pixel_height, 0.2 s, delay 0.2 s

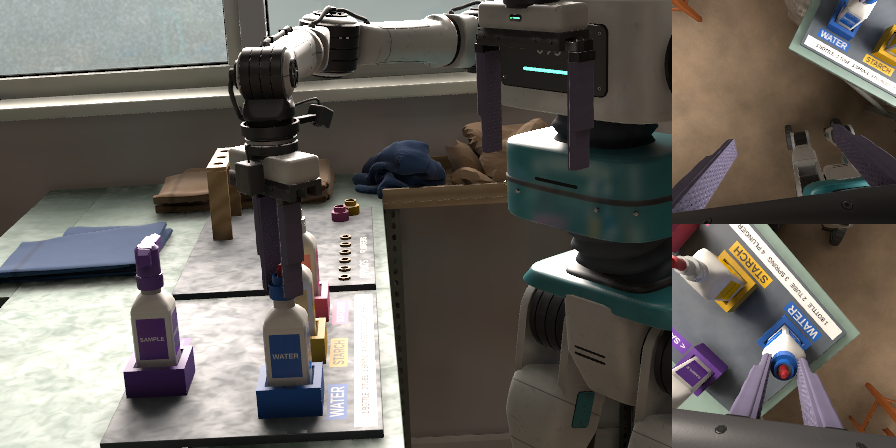R -93 436 1290, 0 100 0, 61 0 -79, 33. L 209 277 1241, 0 100 0, -57 0 82, 128. Base. Camera 610, -2 27 96, 100 6 0

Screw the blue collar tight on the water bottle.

R281282174500603500495 L532148333 B500500500
